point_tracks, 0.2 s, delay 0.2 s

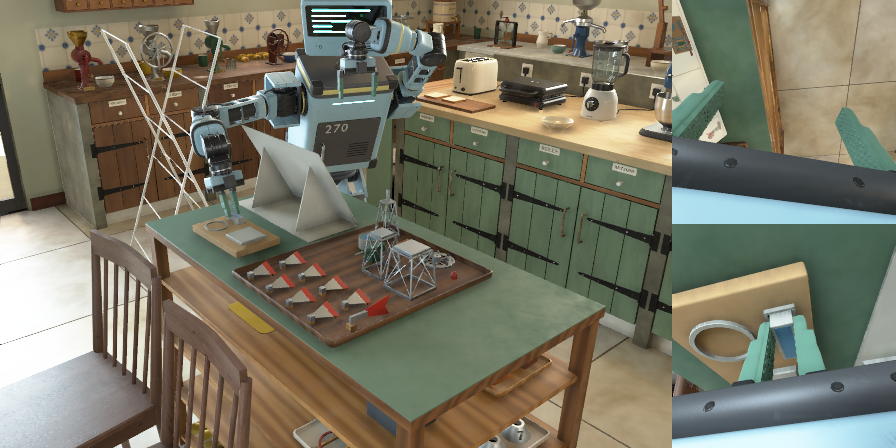R -323 -37 2023, 23 96 14, 76 -27 59, 20. L 74 -447 2237, 1 92 39, 94 -14 32, 110. Base. Camera 1692, -1 -92 -40
0: (221.6, 173.4, 2.006)
1: (225.8, 212.7, 2.012)
2: (236.7, 209.4, 2.035)
10: (356.9, 57.4, 2.190)
11: (374.0, 91.5, 2.258)
12: (338.9, 94.5, 2.217)
base: (0.000, 0.000, 0.000)

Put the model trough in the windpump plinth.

0: (221.5, 174.2, 2.006)
1: (224.4, 213.9, 2.009)
2: (238.3, 209.6, 2.039)
10: (356.9, 57.4, 2.190)
11: (374.0, 91.5, 2.258)
12: (339.0, 94.5, 2.216)
